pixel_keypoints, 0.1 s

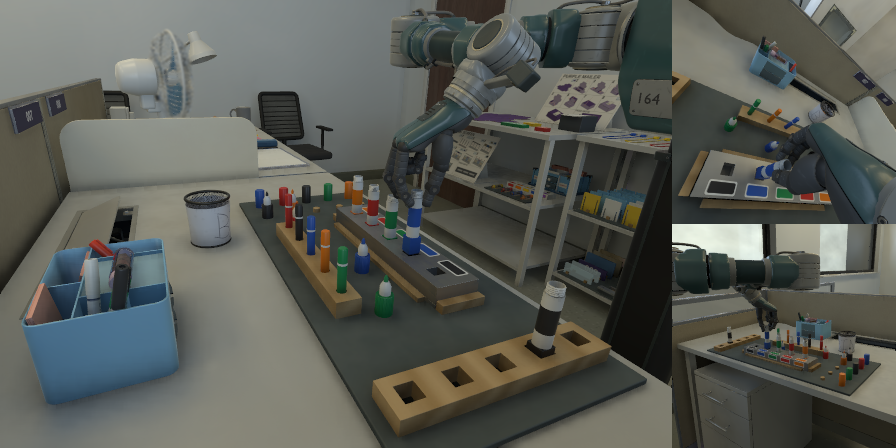R 122 -39 583, 1 92 38, -100 4 -5, 10, tips 16 36 126, 22 62 124, 3 61 123, -10 40 66, -22 39 59. Base. Camera 304, 3 -93 -36

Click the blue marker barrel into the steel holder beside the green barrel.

R587339504587463503574463504t500518494i499492497m501492496l500500500 B500500500
